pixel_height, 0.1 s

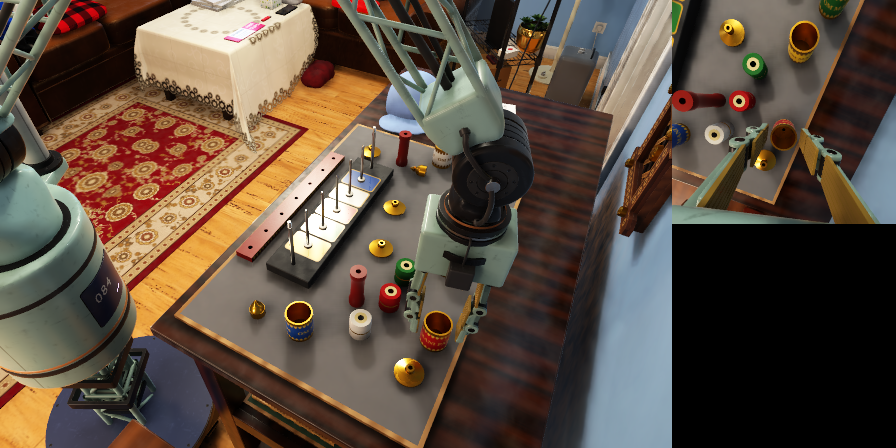R 176 639 403, 0 100 0, 97 0 -26, 62. Camera 707, 0 71 70, 100 0 0

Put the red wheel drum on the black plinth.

R438321068500500500480
